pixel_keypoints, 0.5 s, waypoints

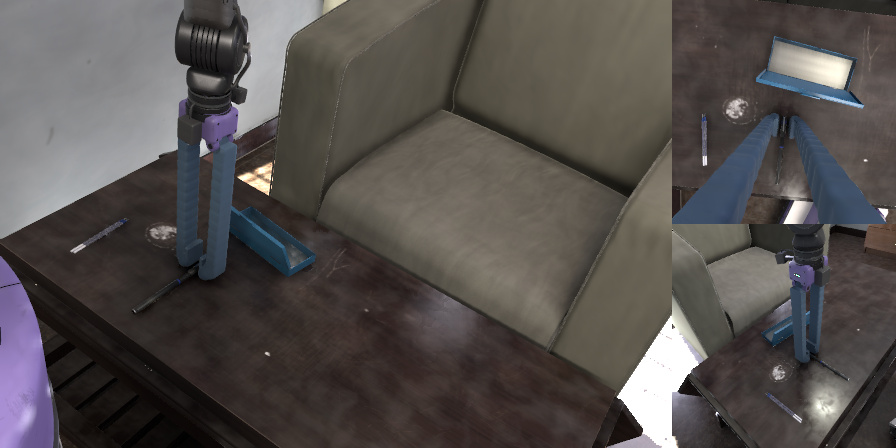R -239 60 1213, -16 78 61, 80 46 -38, 23. Camera 856, 15 -77 -62

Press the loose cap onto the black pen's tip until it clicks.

R364454479349518489375553472
